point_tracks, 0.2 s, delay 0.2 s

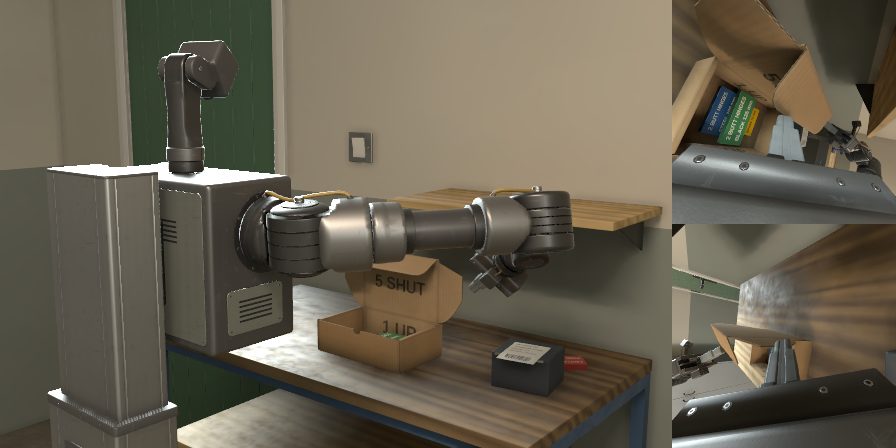R 306 135 1713, -36 44 82, 72 69 -5, 0. L 53 96 1833, 84 53 10, 52 -73 -46, 0. Base. Camera 598, -1 -99 -17
0: (504.3, 263.0, 1.615)
1: (471.3, 281.6, 1.714)
2: (478.0, 287.9, 1.713)
10: (314.3, 236.7, 1.821)
11: (359.8, 261.0, 1.828)
12: (355.2, 267.0, 1.837)
base: (0.000, 0.000, 0.000)

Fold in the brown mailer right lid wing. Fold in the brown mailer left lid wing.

0: (504.0, 262.9, 1.616)
1: (471.1, 281.5, 1.715)
2: (477.7, 287.9, 1.714)
10: (292.9, 234.6, 1.913)
11: (334.8, 260.1, 1.898)
12: (331.7, 265.1, 1.911)
